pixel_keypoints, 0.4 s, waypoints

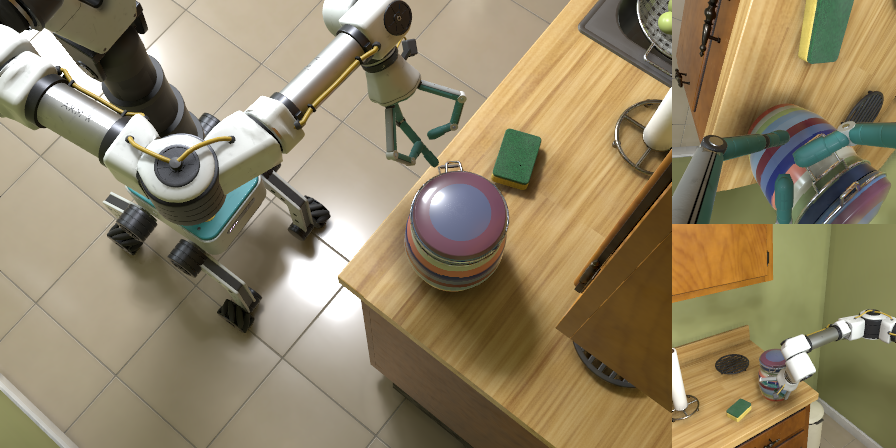R 161 -104 1365, 45 70 56, 48 34 -81, 8, tips 0 0 200, 13 8 146, -13 8 146. Camera 1375, -7 -34 -94

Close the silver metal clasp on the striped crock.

R580336490604416492616424489t500500500i500500500m500500500
